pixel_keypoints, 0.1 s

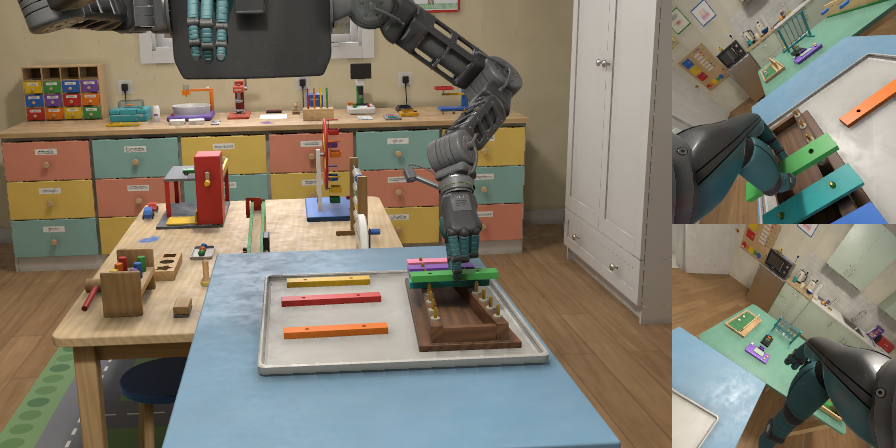R -169 -251 1268, 2 97 24, 6 24 -97, 96, tips 15 -12 123, 21 106 124, 4 106 125, -13 107 122. L 212 83 1560, 3 97 23, -6 -23 97, 11, tips 15 -29 124, 15 -64 125, 7 -45 63, -10 -43 55. Camera 555, -2 -97 -24

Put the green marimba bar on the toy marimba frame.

R379126500 L616472501615568497618572504t501488497i502512497m500500500r500500500
